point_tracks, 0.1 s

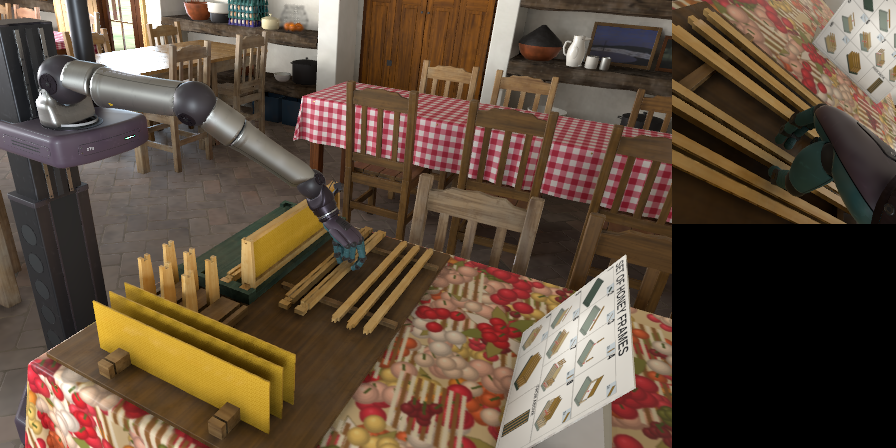R 31 103 1400, -5 89 45, 88 26 -41, 30, tips 15 24 124, 24 69 125, 7 69 125, -10 40 66, -21 39 60. Base. Camera 1526, 5 -89 -45
0: (349.6, 221.7, 1.346)
1: (338.5, 258.6, 1.410)
2: (354.7, 263.9, 1.390)
3: (0.015, 0.024, 0.124)
4: (0.024, 0.069, 0.125)
5: (0.007, 0.069, 0.125)
6: (-0.010, 0.040, 0.066)
7: (-0.021, 0.039, 0.060)
base: (0.000, 0.000, 0.000)

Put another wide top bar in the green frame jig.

0: (349.9, 222.6, 1.347)
1: (339.3, 259.6, 1.411)
2: (354.7, 264.7, 1.392)
3: (0.015, 0.027, 0.124)
4: (0.024, 0.067, 0.125)
5: (0.006, 0.068, 0.124)
7: (-0.021, 0.040, 0.060)
